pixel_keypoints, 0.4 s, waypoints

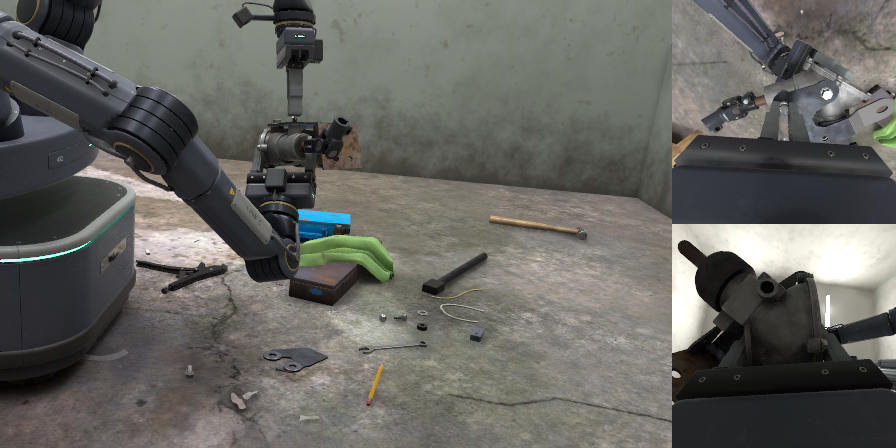R -86 -143 1220, 8 -90 42, -98 0 18, 77. L -68 -191 1152, 0 100 6, -21 -6 98, 11. Camera 612, 9 -95 -28

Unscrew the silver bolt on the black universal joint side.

R445463500475370501427374500 L457217499452327490463326509
